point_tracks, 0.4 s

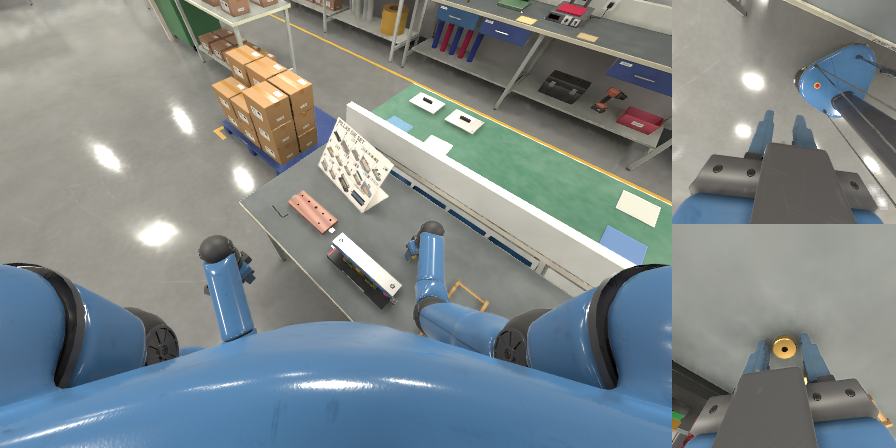R 336 136 975, 0 50 87, 97 -23 13, 46. L -303 177 763, 0 50 87, 80 52 -30, 30. Base. Head 0 60. Camera 928, 0 -50 -87
0: (421.4, 242.6, 0.871)
1: (405.3, 256.2, 0.971)
2: (419.2, 252.5, 0.979)
10: (231.8, 262.7, 0.659)
11: (250.9, 279.3, 0.755)
12: (241.0, 270.7, 0.770)
base: (0.000, 0.000, 0.000)
head: (0.002, 1.048)

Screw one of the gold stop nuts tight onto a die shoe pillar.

0: (421.3, 242.6, 0.871)
1: (410.1, 254.8, 0.974)
2: (414.3, 253.7, 0.976)
10: (231.9, 262.7, 0.659)
11: (250.9, 279.3, 0.755)
12: (241.1, 270.7, 0.770)
